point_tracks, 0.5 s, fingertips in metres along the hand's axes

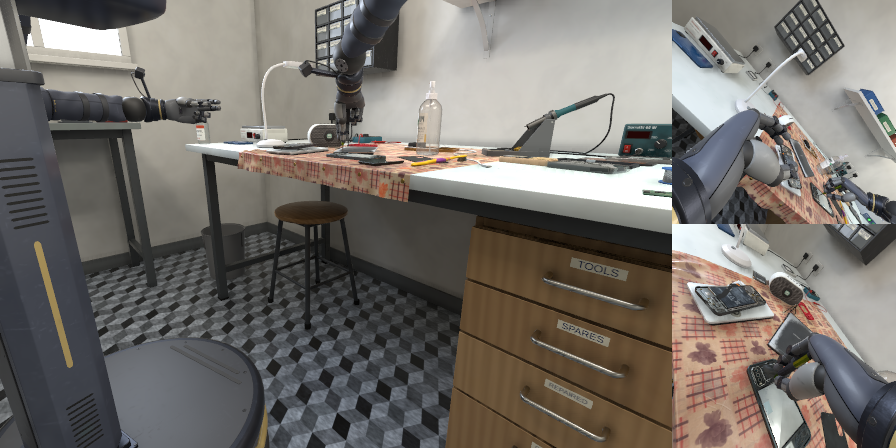R 19 -239 928, 0 90 43, 5 -43 90, 3, tips 14 39 124, 24 57 125, 6 56 124, -10 43 56, -22 41 51. L -383 -367 1048, 97 7 -23, -24 28 -93, 35, tips 15 -22 124, 24 -72 125, 6 -72 125, -10 -40 66, -22 -39 59. Base. Camera 856, 0 -96 -29
0: (342.6, 88.3, 0.876)
1: (341.8, 136.3, 0.917)
2: (342.1, 134.6, 0.938)
3 thumb: (0.014, 0.039, 0.124)
4 index: (0.024, 0.057, 0.125)
5 middle: (0.006, 0.056, 0.124)
6 ring: (-0.010, 0.043, 0.056)
7 little: (-0.022, 0.041, 0.051)
10: (177.2, 104.3, 1.076)
11: (205.5, 103.5, 1.022)
12: (215.8, 104.2, 1.073)
13 thumb: (0.015, -0.022, 0.124)
14 index: (0.024, -0.072, 0.125)
15 middle: (0.006, -0.072, 0.125)
16 ring: (-0.010, -0.040, 0.066)
17 little: (-0.022, -0.039, 0.059)
base: (0.000, 0.000, 0.000)

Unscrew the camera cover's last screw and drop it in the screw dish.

0: (343.0, 90.8, 0.877)
1: (342.2, 138.6, 0.919)
2: (342.4, 137.1, 0.938)
3 thumb: (0.016, 0.048, 0.121)
4 index: (0.023, 0.052, 0.123)
5 middle: (0.006, 0.053, 0.123)
6 ring: (-0.010, 0.044, 0.055)
7 little: (-0.021, 0.041, 0.051)
10: (177.6, 104.5, 1.077)
11: (205.9, 103.7, 1.023)
12: (216.2, 104.4, 1.074)
13 thumb: (0.016, -0.022, 0.124)
14 index: (0.024, -0.071, 0.125)
17 little: (-0.021, -0.039, 0.059)
